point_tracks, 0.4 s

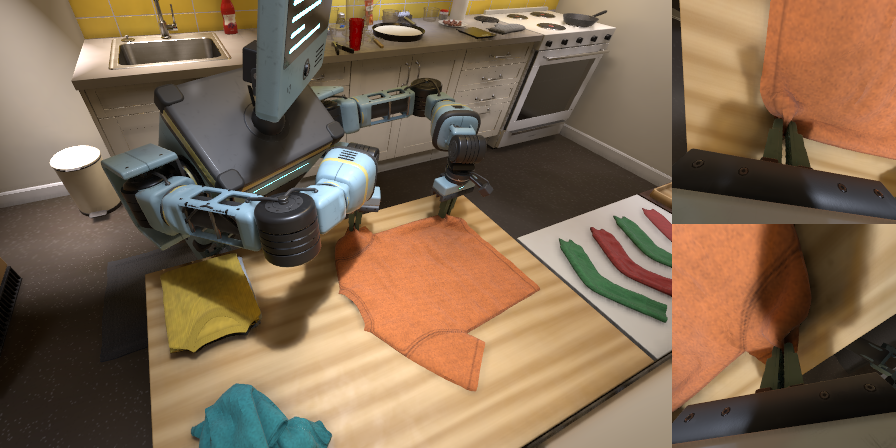R 50 6 906, -4 74 67, -100 -7 2, 4. L 315 -33 965, -4 73 68, -89 28 -36, 6. Base. Camera 648, 4 -73 -68
0: (357.0, 189.6, 0.825)
1: (357.6, 225.4, 0.906)
2: (348.9, 224.8, 0.906)
10: (455.5, 177.4, 0.883)
11: (440.1, 212.8, 0.960)
12: (447.1, 210.3, 0.969)
base: (0.000, 0.000, 0.000)

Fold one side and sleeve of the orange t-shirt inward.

0: (353.2, 188.4, 0.828)
1: (353.4, 224.1, 0.909)
2: (345.8, 223.6, 0.909)
10: (451.6, 176.3, 0.886)
11: (437.2, 211.3, 0.965)
12: (442.7, 209.5, 0.972)
